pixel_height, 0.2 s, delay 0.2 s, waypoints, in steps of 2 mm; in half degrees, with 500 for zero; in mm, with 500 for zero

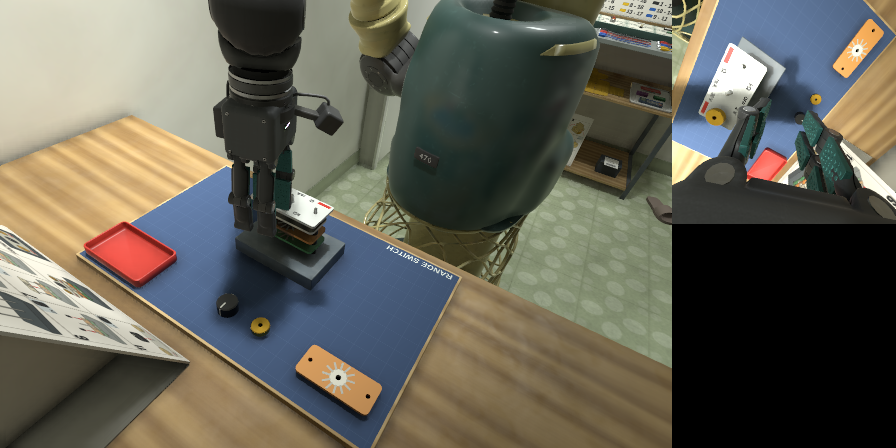R -60 323 397, 0 100 -1, -25 -1 -97, 44. Camera 1291, 6 65 76, 100 -10 0

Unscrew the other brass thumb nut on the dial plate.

R267176484501598499500
